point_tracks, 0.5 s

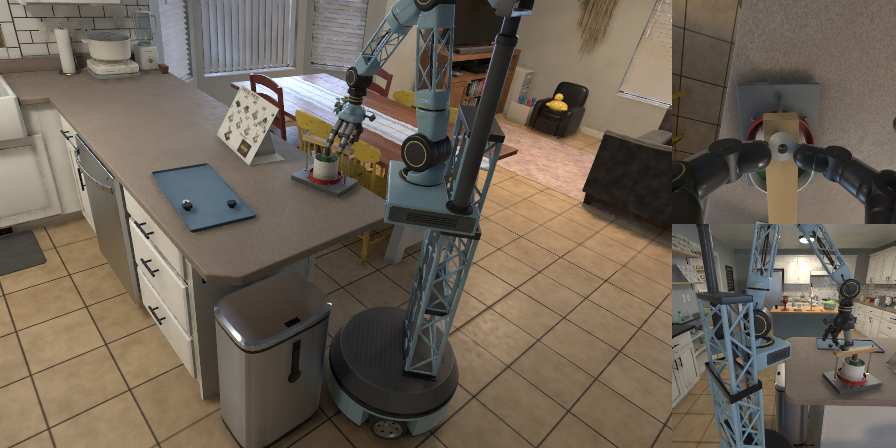R 54 -340 1892, -14 86 49, -59 33 -74, 18, tips 0 -23 158, 30 106 170, 0 18 160, -30 106 170. Base. Camera 923, 10 -85 -52
0: (352.1, 115.3, 1.833)
1: (350.2, 142.1, 1.906)
2: (345.2, 143.9, 1.878)
3: (0.000, -0.023, 0.158)
4: (0.030, 0.106, 0.170)
5: (0.000, 0.018, 0.160)
6: (-0.030, 0.106, 0.170)
base: (0.000, 0.000, 0.000)

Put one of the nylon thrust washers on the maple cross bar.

0: (351.7, 118.3, 1.839)
1: (348.9, 145.2, 1.907)
2: (345.8, 146.3, 1.890)
3: (0.000, -0.021, 0.157)
4: (0.030, 0.106, 0.171)
5: (0.000, 0.015, 0.159)
6: (-0.030, 0.107, 0.170)
